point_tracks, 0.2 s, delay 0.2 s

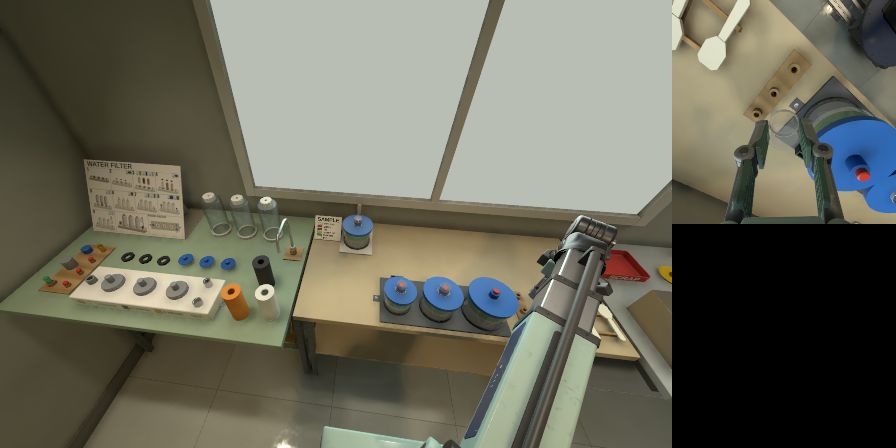R 591 193 770, 1 74 67, -82 39 -42, 32. Base. Camera 801, 0 -74 -67
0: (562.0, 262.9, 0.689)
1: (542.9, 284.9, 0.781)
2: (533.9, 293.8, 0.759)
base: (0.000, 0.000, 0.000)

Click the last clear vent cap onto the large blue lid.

0: (542.2, 255.2, 0.670)
1: (526.0, 281.4, 0.755)
2: (513.7, 284.6, 0.747)
